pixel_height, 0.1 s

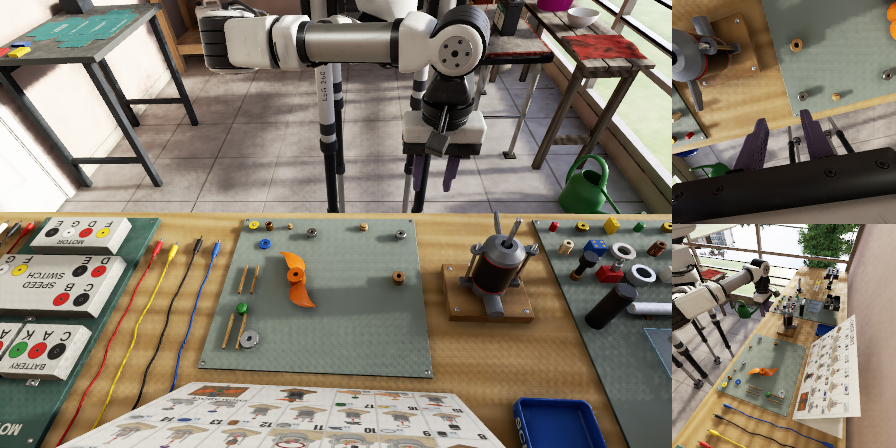R 139 396 445, 0 100 -1, -99 0 10, 38. Base. Camera 582, -4 74 67, 100 6 0

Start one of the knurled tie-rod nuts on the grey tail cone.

R417187159501483500500 B500500500
